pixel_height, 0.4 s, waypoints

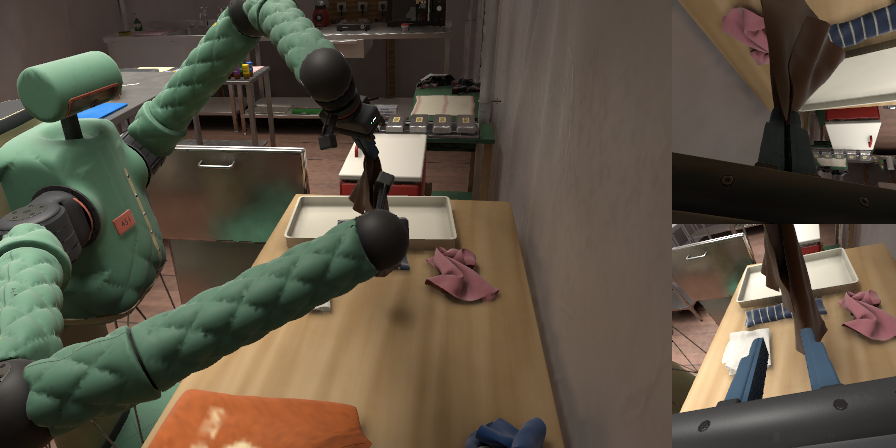R 40 453 858, -1 40 92, 100 0 1, 33. L 52 365 1020, 38 82 43, -75 0 66, 3. Base. Camera 746, -2 46 89, 100 4 0

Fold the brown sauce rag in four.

R368228289502496500500 L372151380500524500503 B500500500
